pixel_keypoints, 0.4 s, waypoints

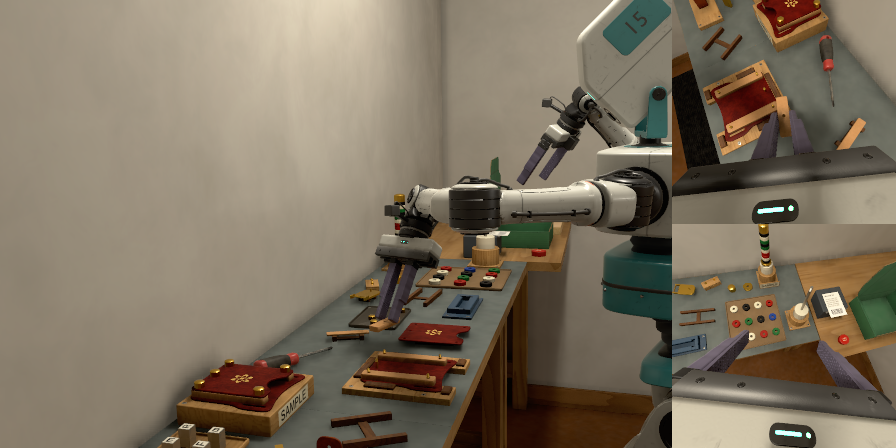R 561 -133 1992, -40 77 50, 66 -14 74, 128. L 104 183 1418, -33 90 -30, -77 -7 64, 20. Base. Camera 1338, -4 -99 -16

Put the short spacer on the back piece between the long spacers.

R719377500 L555565458536650446550653455
